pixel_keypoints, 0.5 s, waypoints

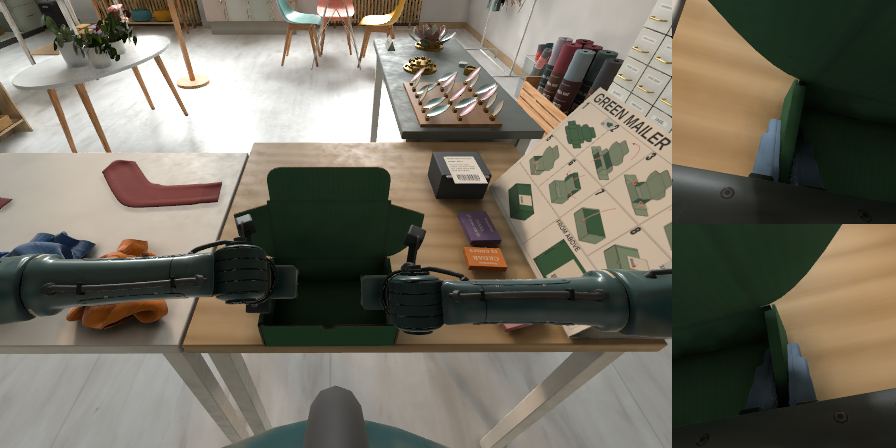R 94 112 601, -1 9 100, 100 0 1, 9. L -116 115 599, -1 27 96, 100 0 1, 9. Base. Head 0 43. Camera 528, 0 -73 -68

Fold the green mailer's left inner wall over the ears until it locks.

R564601500538590500562590500 L420610515448597518424598518
